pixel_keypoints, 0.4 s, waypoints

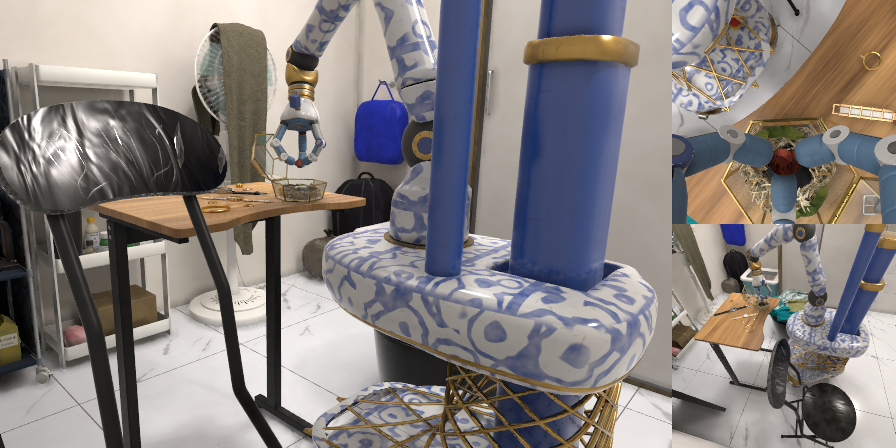R -82 -128 1097, -2 99 -13, -83 5 55, 17, tips 0 -17 132, 15 9 132, -14 8 131. Base. Camera 875, 2 -98 -21

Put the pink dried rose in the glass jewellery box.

R465344504468422508460424500t500502499i496498498m503498498 B500500500
